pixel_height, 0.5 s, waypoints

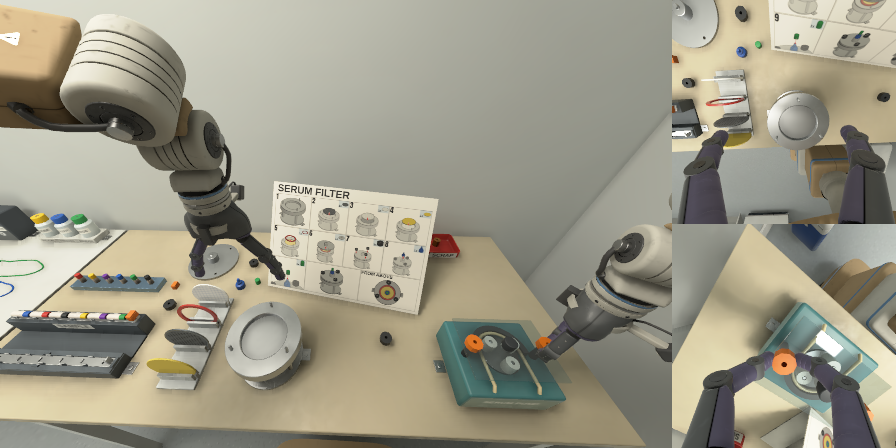R 390 432 179, 0 100 0, -83 0 -55, 20, tips 0 -18 145, 0 18 145. L -177 323 262, 0 100 0, 100 0 -4, 126, tips 0 75 146, 0 -74 147. Base. Camera 553, 0 63 78, 100 0 0

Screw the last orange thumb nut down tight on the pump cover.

R546343122501615501485t500534480i500452466 L238271230500500500500 B500500500
